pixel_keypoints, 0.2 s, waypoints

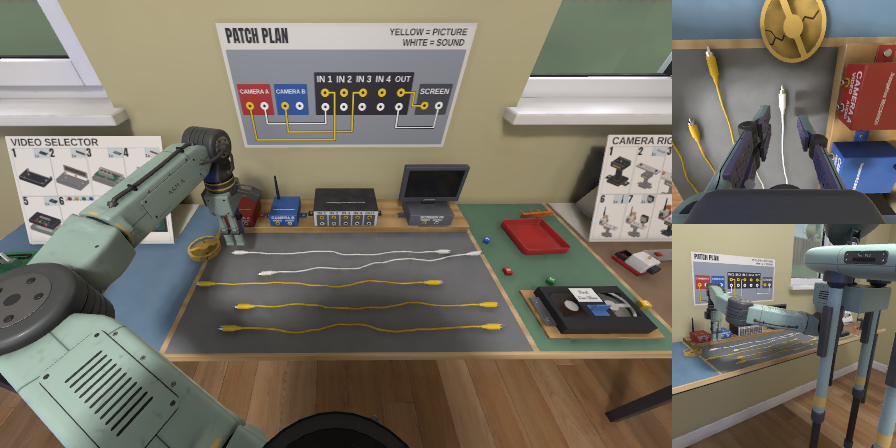R -260 24 693, 0 75 66, 1 -66 75, 34. Base. Head 0 41. Camera 551, 0 -76 -66

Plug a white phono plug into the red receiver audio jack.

R389456503398522502403502502
